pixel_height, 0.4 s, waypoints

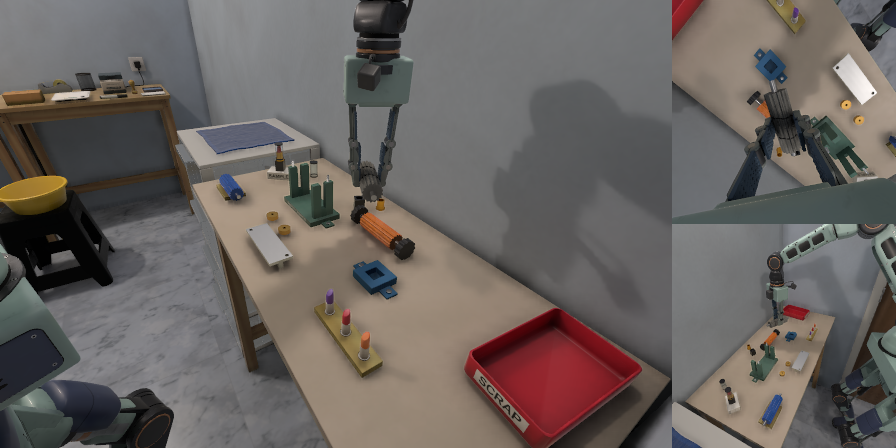R 62 224 521, 0 100 0, -100 0 -3, 32. Base. Camera 388, 1 54 84, 100 -1 0

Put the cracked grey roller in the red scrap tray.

R440206163500546500490 B500500500
